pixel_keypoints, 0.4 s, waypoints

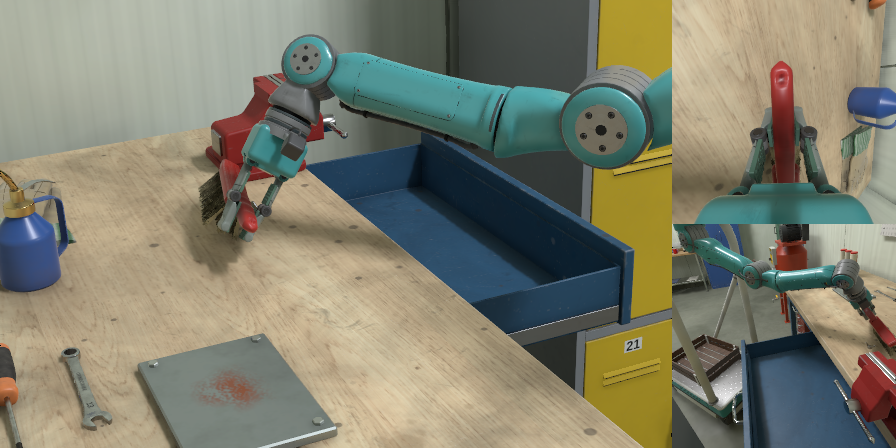R -130 1 1487, -44 90 -3, -85 -42 -32, 20. Camera 781, -5 -92 -39

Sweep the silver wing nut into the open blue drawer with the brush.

R480380514448504510436494515
